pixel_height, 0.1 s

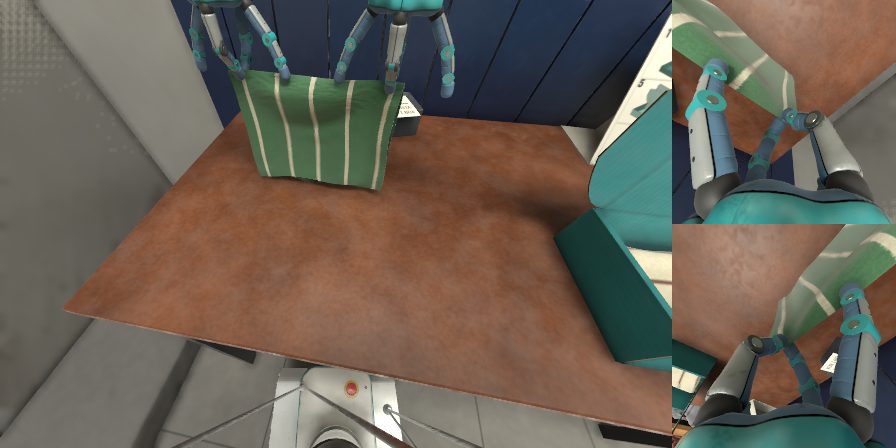R 78 127 352, 0 100 1, 29 -1 96, 0, tips 0 -4 122, 76 0 122, 0 7 123, -76 0 122. L -152 131 417, 0 100 -2, -29 -1 -96, 0, tips 0 7 124, 76 0 122, 0 -6 123, -75 0 122. Base. Head 0 52. Camera 352, 0 79 61, 100 0 0

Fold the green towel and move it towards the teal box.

R392079228500500500501t500515490i500500500m500476483r499500500 L242064225501500500501t500482488i500500500m500523484r499500500 B500500500
